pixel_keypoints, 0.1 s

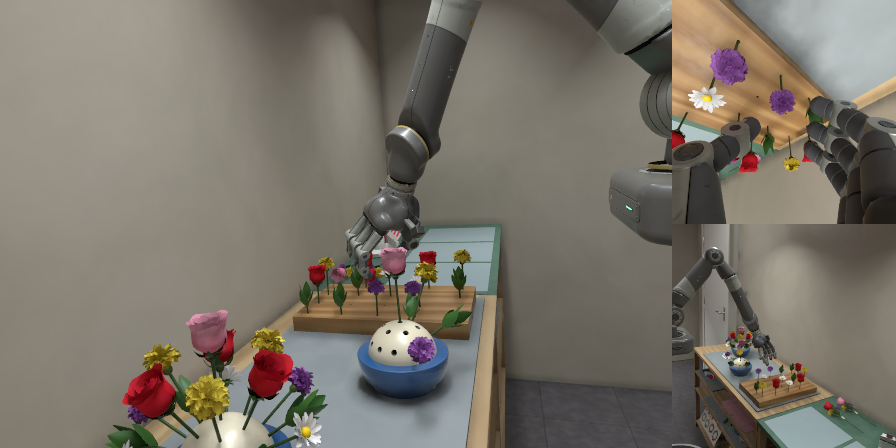R 93 82 1020, -18 84 50, -92 3 -39, 53, tips 0 -39 176, 30 37 178, 0 37 178, -30 37 178. Base. Camera 426, -9 -98 -16

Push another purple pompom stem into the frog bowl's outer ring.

R554501494555558510524566507t500500500i500500500m500500500r500499500 B500500500
